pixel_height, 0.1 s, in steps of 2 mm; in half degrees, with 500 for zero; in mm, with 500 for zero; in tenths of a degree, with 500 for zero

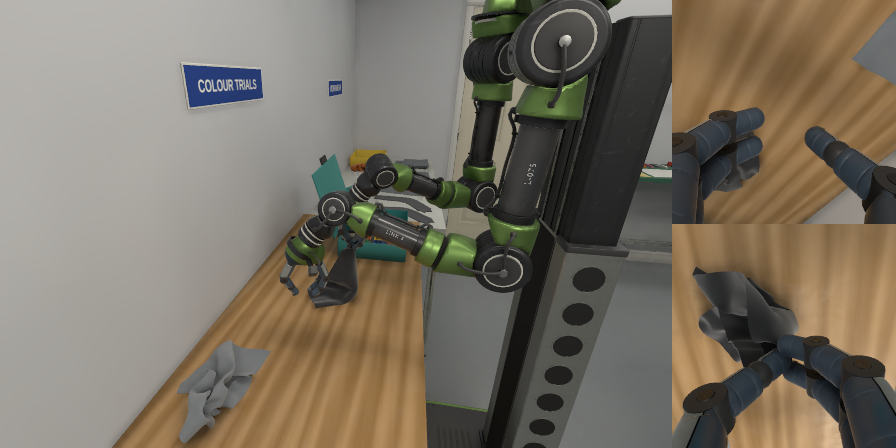R 51 453 937, -1 100 0, 98 1 -20, 0, tips 0 -4 146, 12 4 146, -12 5 147. L -79 477 732, -5 99 16, -98 -2 -22, 30, tips 0 24 146, 12 -23 147, -12 -23 147. Base. Camera 1494, 0 38 92, 100 0 0

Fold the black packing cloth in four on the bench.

R361250509500503500501t500523486i500483492m500482491 L306287507488503496501t500500500i500500500m500500500 B500500500
